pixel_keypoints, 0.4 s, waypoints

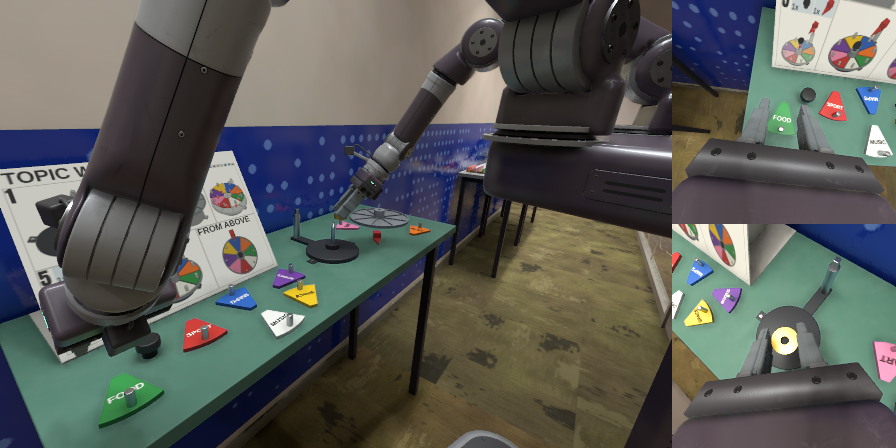R 13 -35 854, -66 74 14, -16 -32 93, 36. L -265 122 371, -55 50 67, 66 -23 72, 40. Base. Camera 361, 3 -95 -32

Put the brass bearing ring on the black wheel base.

R527432489498487497496479486 L280600501 B500500500
